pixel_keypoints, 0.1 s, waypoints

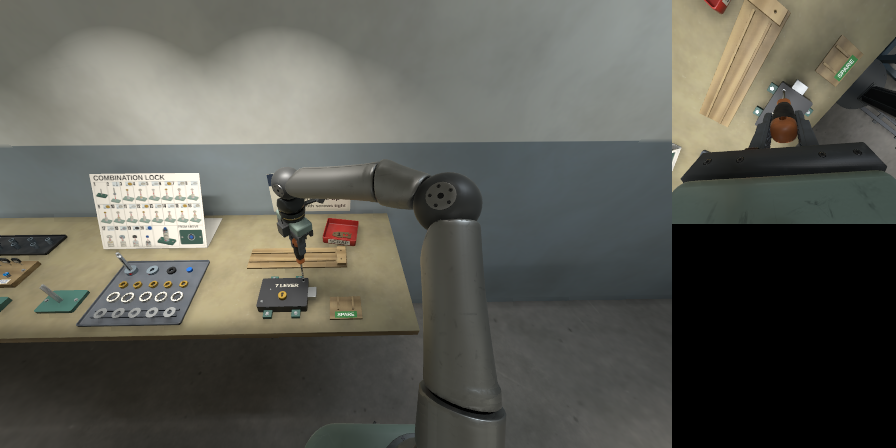R -113 69 751, 1 75 66, 65 50 -58, 31. Camera 750, 0 -76 -65

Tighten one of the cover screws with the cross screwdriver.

R457489507461527506462542504
